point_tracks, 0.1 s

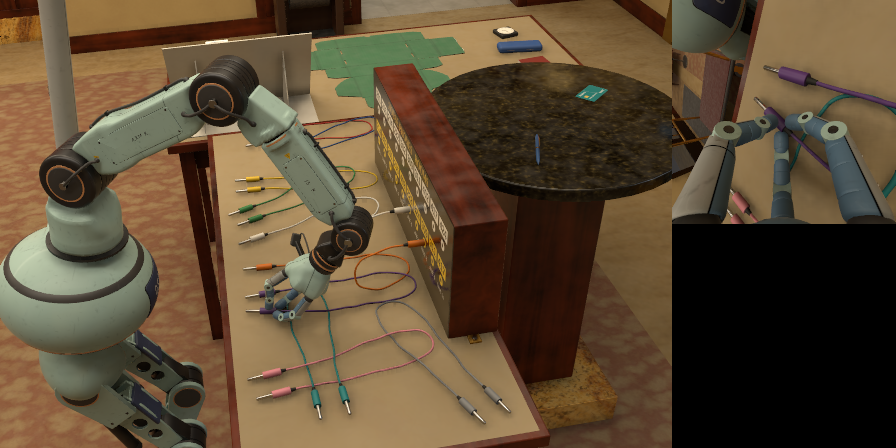R -119 171 1608, -59 63 50, 80 51 31, 12, tips 0 -16 147, 12 3 145, -12 3 145. Base. Camera 1085, -4 -81 -58
0: (310.9, 271.7, 1.548)
1: (270.2, 303.5, 1.603)
2: (283.1, 311.0, 1.613)
3: (0.000, -0.016, 0.147)
4: (0.012, 0.003, 0.145)
5: (-0.012, 0.003, 0.145)
base: (0.000, 0.000, 0.000)

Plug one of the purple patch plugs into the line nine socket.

0: (310.3, 273.2, 1.550)
1: (271.1, 305.7, 1.606)
2: (281.4, 311.7, 1.614)
3: (0.000, -0.016, 0.146)
4: (-0.008, -0.003, 0.135)
5: (0.008, -0.003, 0.135)
